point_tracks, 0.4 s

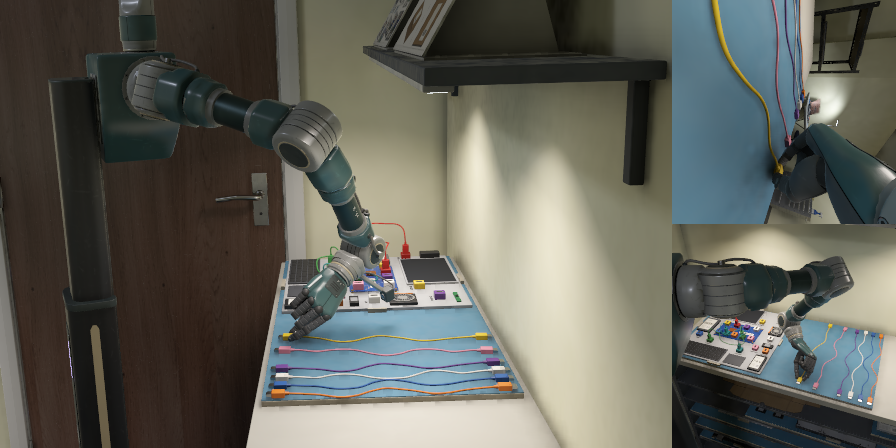R -80 212 1594, -72 67 19, -4 23 -97, 3, tips 15 34 124, 16 60 125, 7 44 65, -10 41 57, -22 41 52. Camera 593, -3 -97 -23
0: (338.5, 292.1, 1.572)
1: (294.3, 330.1, 1.605)
2: (293.2, 334.3, 1.583)
3: (0.015, 0.034, 0.124)
4: (0.016, 0.060, 0.125)
5: (0.007, 0.044, 0.065)
6: (-0.010, 0.041, 0.057)
7: (-0.022, 0.041, 0.052)

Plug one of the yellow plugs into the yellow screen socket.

0: (347.9, 261.4, 1.604)
1: (308.8, 306.2, 1.626)
2: (309.7, 309.5, 1.606)
3: (0.017, 0.051, 0.119)
4: (0.019, 0.042, 0.119)
5: (0.007, 0.045, 0.062)
6: (-0.010, 0.043, 0.056)
7: (-0.021, 0.041, 0.051)
